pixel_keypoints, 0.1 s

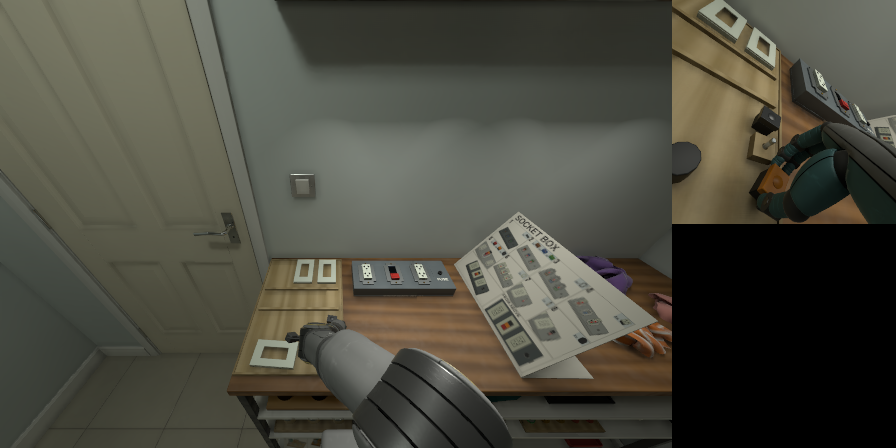R -3 338 636, -1 83 56, 49 -49 73, 27, tips 13 18 105, 21 57 106, 5 58 106. Base. Camera 676, 0 -82 -57

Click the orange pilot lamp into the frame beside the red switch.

R498635493495680503501666484t501515497i499493498m500494498 B500500500
